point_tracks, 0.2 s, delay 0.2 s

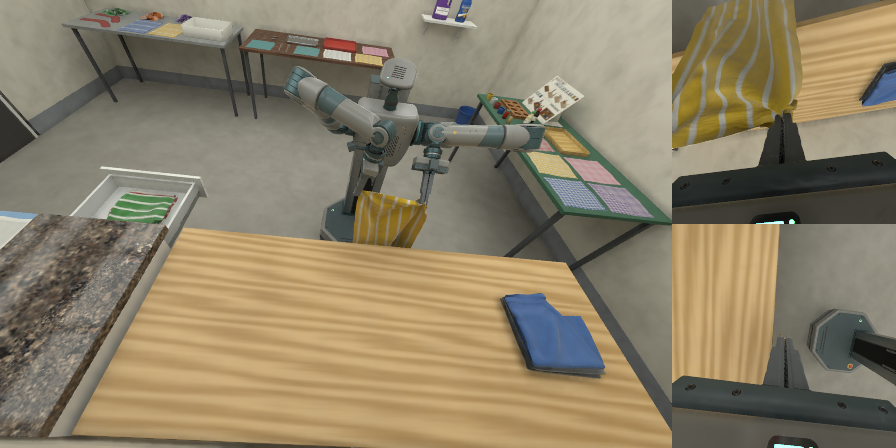R 83 -125 965, -24 60 76, 10 -77 64, 2. L 346 -89 979, -15 98 10, 99 15 1, 3. Base. Camera 1752, 11 -63 -77
0: (366.8, 167.2, 0.874)
1: (356.3, 192.9, 0.958)
2: (356.5, 189.1, 0.972)
10: (428.2, 170.0, 0.967)
11: (425.4, 201.0, 0.979)
12: (419.8, 200.1, 0.979)
base: (0.000, 0.000, 0.000)

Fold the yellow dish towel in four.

0: (366.7, 167.2, 0.874)
1: (356.2, 193.0, 0.958)
2: (356.5, 189.0, 0.973)
10: (431.2, 170.4, 0.967)
11: (428.1, 201.3, 0.979)
12: (423.1, 200.5, 0.979)
